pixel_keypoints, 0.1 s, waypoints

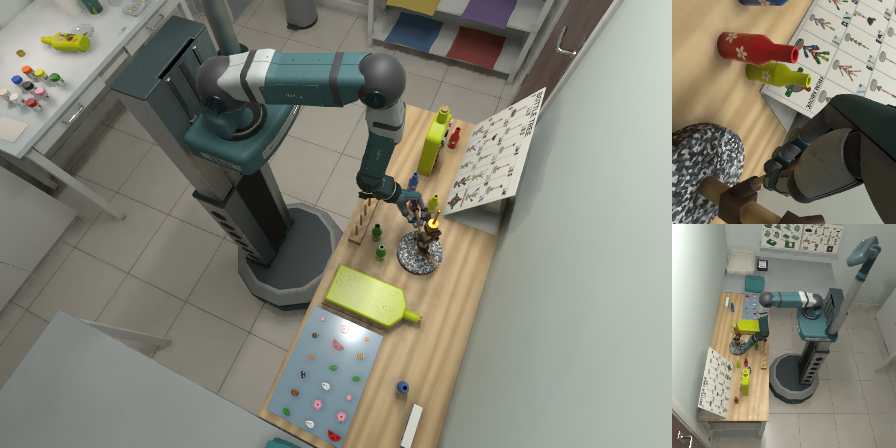R 254 -6 1122, 38 86 33, 78 -49 38, 0, tips 15 40 125, 21 50 125, 4 52 126. Base. Camera 1163, -6 -40 -91

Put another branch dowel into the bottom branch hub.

R567445501577498501581493501t501504499i500497499m501497499 B500500500
